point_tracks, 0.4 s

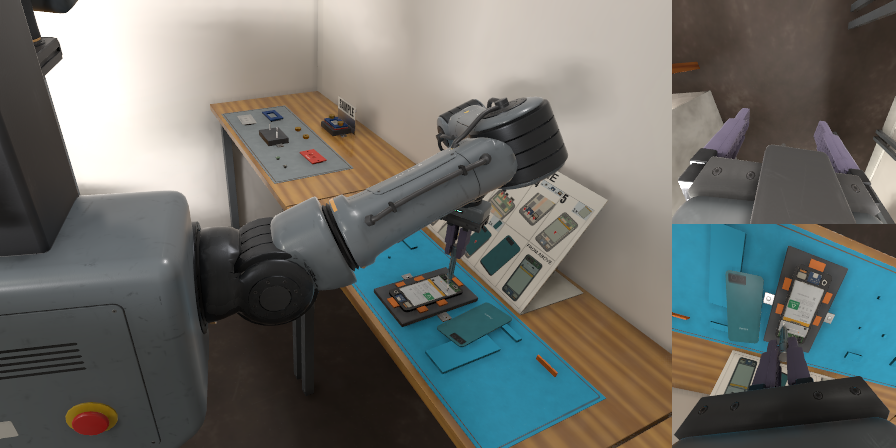R 254 53 1038, -3 84 55, -81 -34 48, 14. L -388 201 1133, -3 84 55, 98 -8 17, 94. Base. Camera 1572, 3 -84 -55
0: (464.3, 199.4, 0.973)
1: (461.9, 251.1, 1.030)
2: (447.1, 245.2, 1.047)
10: (158.9, 268.8, 1.068)
11: (192.9, 306.8, 1.143)
12: (141.8, 312.1, 1.124)
base: (0.000, 0.000, 0.000)

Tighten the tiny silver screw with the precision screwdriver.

0: (464.5, 198.3, 0.971)
1: (460.0, 246.3, 1.040)
2: (449.3, 247.8, 1.034)
10: (158.8, 268.7, 1.068)
11: (192.9, 306.7, 1.143)
12: (141.8, 312.0, 1.124)
